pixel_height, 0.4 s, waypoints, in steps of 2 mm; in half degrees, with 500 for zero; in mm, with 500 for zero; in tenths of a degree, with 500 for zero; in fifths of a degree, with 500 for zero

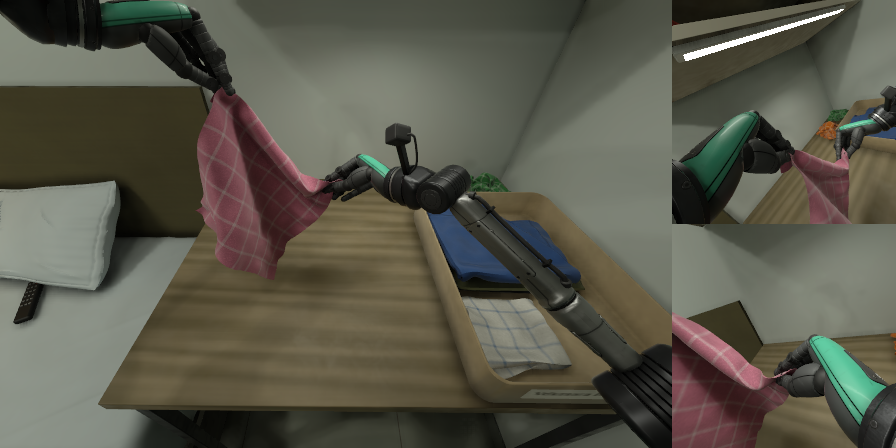R -15 280 438, -85 52 10, 4 -13 99, 0, tips 15 45 124, 22 53 126, 2 49 125, -12 47 122, -28 49 109. L -162 96 413, 45 85 26, -52 49 -70, 0, tips 13 -44 124, 22 -48 125, 5 -49 127, -13 -47 122, -27 -49 109. Base. Head 0 32. Camera 1284, 0 65 76, 100 0 0

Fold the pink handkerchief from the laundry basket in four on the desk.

R340173517505496478500t505536479i497475488m503489495l501501500 L217102583500510498500t507464479i496522489m500513492r500500500l500500500 B500499500
